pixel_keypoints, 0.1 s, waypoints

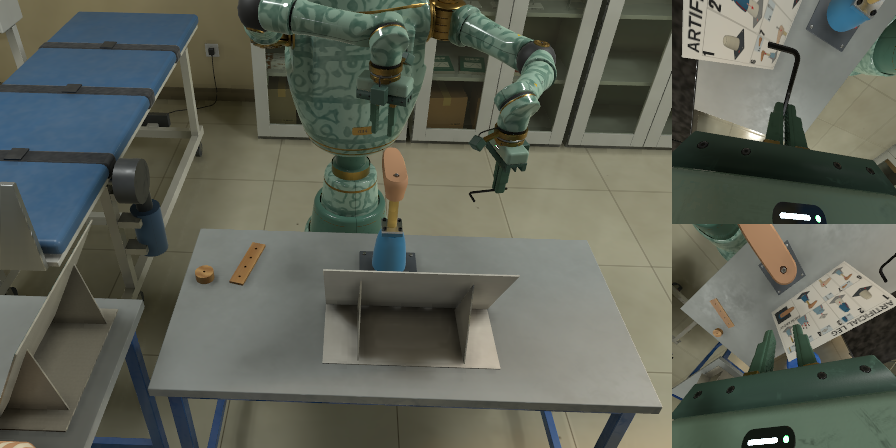R 103 -210 1320, 1 79 62, 92 24 -32, 26. L 371 -86 1369, -1 78 62, -19 -61 77, 4. Base. Camera 1868, 1 -78 -62

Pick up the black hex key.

R549280499535352500557360499 L670374500658439498662446502 B500500500
